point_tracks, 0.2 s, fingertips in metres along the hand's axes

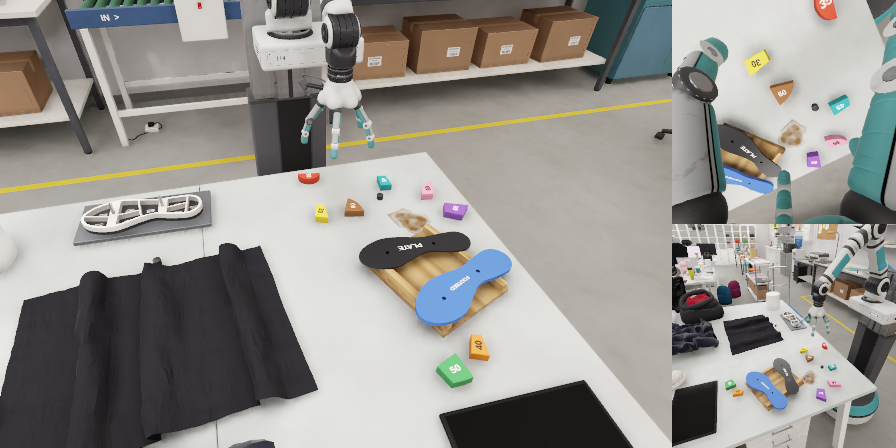R 7 -227 1065, -2 75 66, 98 -13 17, 158, tips 0 -88 147, 113 -36 129, 52 71 147, -52 71 147, -113 -36 129. Base. Camera 765, 2 -75 -66
0: (338.8, 89.3, 0.986)
1: (303.3, 137.5, 1.050)
2: (371.1, 131.3, 1.080)
3 thumb: (0.000, -0.088, 0.147)
4 index: (0.113, -0.036, 0.129)
5 middle: (0.052, 0.071, 0.147)
6 ring: (-0.052, 0.071, 0.147)
7 little: (-0.113, -0.036, 0.129)
base: (0.000, 0.000, 0.000)

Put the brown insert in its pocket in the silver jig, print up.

0: (347.3, 96.7, 0.985)
1: (313.8, 140.3, 1.065)
2: (377.1, 142.2, 1.064)
3 thumb: (0.000, -0.078, 0.147)
5 middle: (0.045, 0.063, 0.147)
6 ring: (-0.045, 0.063, 0.147)
